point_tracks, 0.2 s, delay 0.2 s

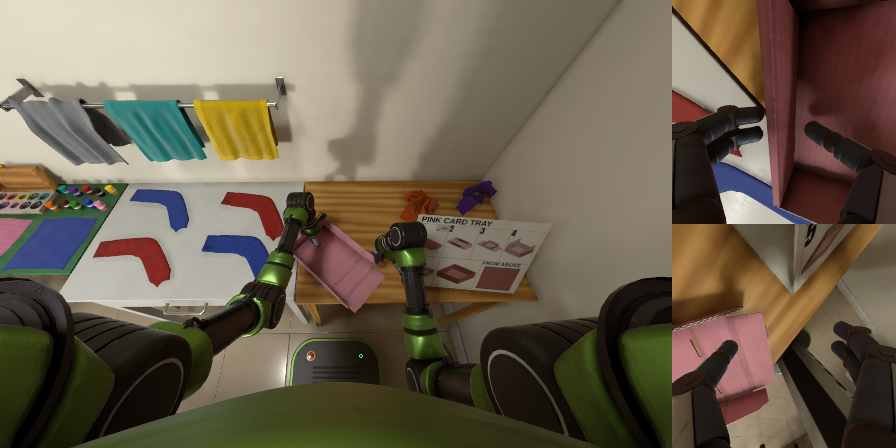R 192 158 789, 23 70 68, 68 39 -63, 105, tips 0 -61 146, 12 61 147, -12 61 146. L -125 48 963, -22 29 93, 61 78 -10, 40, tips 0 29 129, 12 -28 131, -12 -28 131. Base. Head 0 57. Camera 869, 0 -54 -84
0: (387.2, 246.6, 0.707)
1: (375.5, 259.1, 0.828)
2: (405.1, 277.6, 0.750)
3: (0.000, -0.061, 0.146)
4: (0.012, 0.061, 0.147)
5: (-0.012, 0.061, 0.146)
10: (308.9, 226.4, 0.851)
11: (310.2, 239.7, 0.960)
12: (301.8, 228.6, 0.966)
13: (0.000, 0.029, 0.129)
14: (0.012, -0.028, 0.131)
15: (-0.012, -0.028, 0.131)
base: (0.000, 0.000, 0.000)
head: (-0.001, 1.002)

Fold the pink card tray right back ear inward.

0: (387.2, 246.6, 0.707)
1: (375.5, 259.2, 0.828)
2: (405.1, 277.6, 0.750)
3: (0.000, -0.062, 0.146)
10: (308.3, 219.8, 0.817)
11: (311.1, 236.4, 0.923)
12: (299.5, 223.7, 0.931)
13: (0.000, 0.036, 0.134)
14: (0.012, -0.036, 0.136)
15: (-0.012, -0.036, 0.136)
